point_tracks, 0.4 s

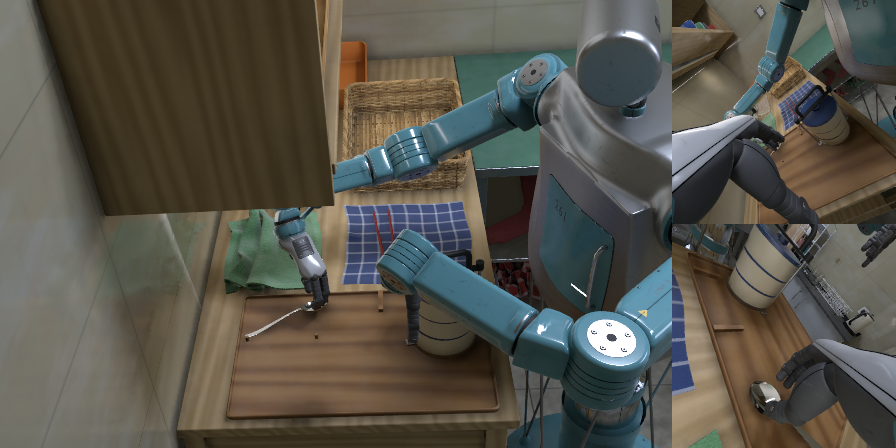R -45 144 1690, 4 78 62, 45 54 -71, 31, tips 15 24 124, 21 70 125, 4 70 125. L 111 136 1326, 8 78 63, 16 61 -78, 96, tips 15 12 123, 21 -104 125, 4 -106 125. Base. Camera 1221, -7 -77 -63
0: (309.2, 248.8, 1.615)
1: (307.4, 286.1, 1.708)
2: (318.3, 301.1, 1.671)
3: (0.015, 0.024, 0.124)
4: (0.021, 0.070, 0.125)
5: (0.004, 0.070, 0.125)
10: (402.6, 251.4, 1.251)
11: (412.7, 333.6, 1.281)
12: (396.7, 283.6, 1.371)
13: (0.015, 0.012, 0.123)
14: (0.021, -0.104, 0.125)
15: (0.004, -0.106, 0.125)
base: (0.000, 0.000, 0.000)

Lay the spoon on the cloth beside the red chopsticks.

0: (312.7, 256.3, 1.601)
1: (307.9, 286.4, 1.703)
2: (318.4, 304.0, 1.672)
4: (0.021, 0.070, 0.126)
10: (402.7, 251.5, 1.251)
11: (412.8, 333.7, 1.281)
12: (396.8, 283.7, 1.371)
14: (0.021, -0.105, 0.124)
